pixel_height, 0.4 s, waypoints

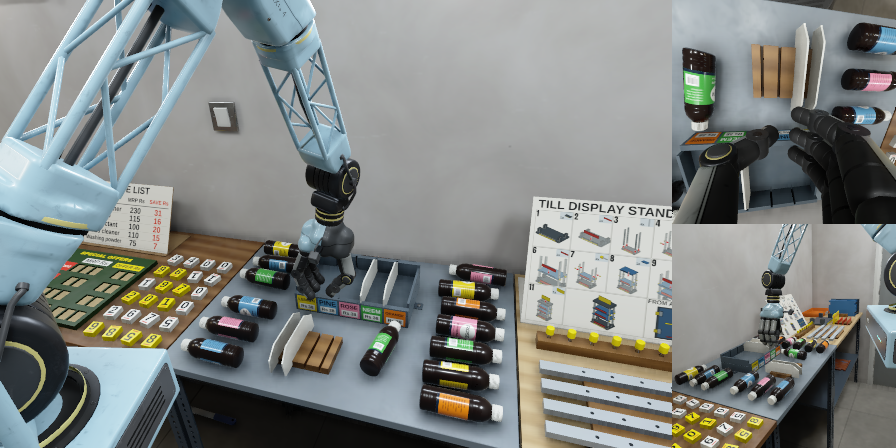R -65 581 802, -14 99 4, -93 -15 32, 13, tips 0 -19 176, 30 18 178, 0 17 178, -30 17 178. Base. Camera 717, -3 47 88, 100 6 0

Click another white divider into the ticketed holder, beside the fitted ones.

R296317097500500500501t500500500i500500500m500500500r500501500
